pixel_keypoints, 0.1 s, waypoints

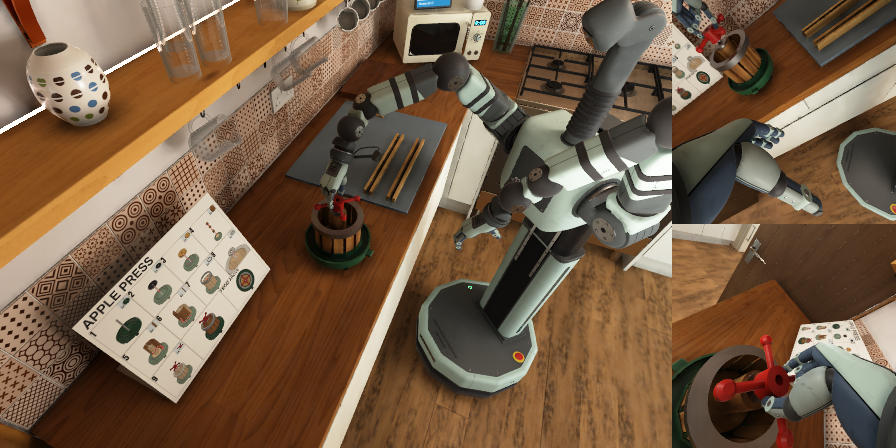R -1 -63 1043, 2 68 73, -54 63 -56, 21, tips 11 16 104, 13 62 105, 5 38 52, -8 36 47. L 381 38 1004, 40 54 74, 91 -13 -40, 81, tips 13 10 103, 18 -89 104, 3 -89 105, -11 -90 102. Base. Camera 941, -1 -66 -75

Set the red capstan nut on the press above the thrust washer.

R498409491504452495494468489t501493500i500507500m500498506r500498505 L634482500 B500500500
